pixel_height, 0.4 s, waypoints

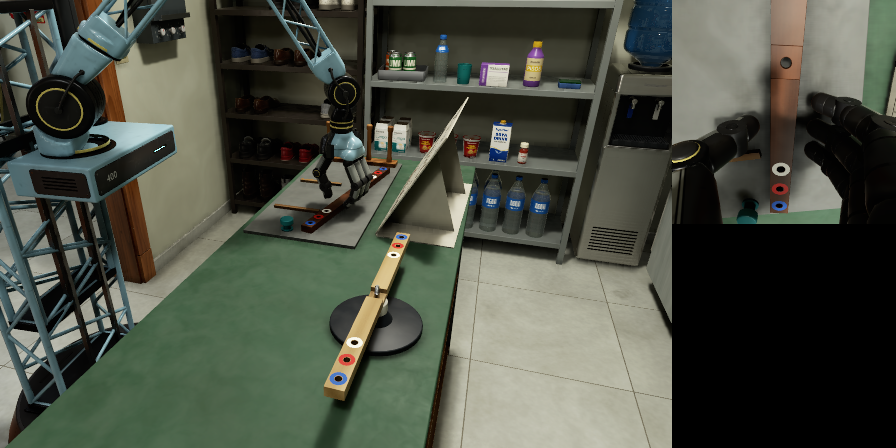R 10 526 1235, -1 100 0, 87 1 -49, 51, tips 0 -39 176, 30 36 178, 0 35 178, -30 36 178. Base. Camera 574, 0 45 89, 100 0 0

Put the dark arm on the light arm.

R340198032500499500473t500515500i500485500m500488500r500485500 B500500500
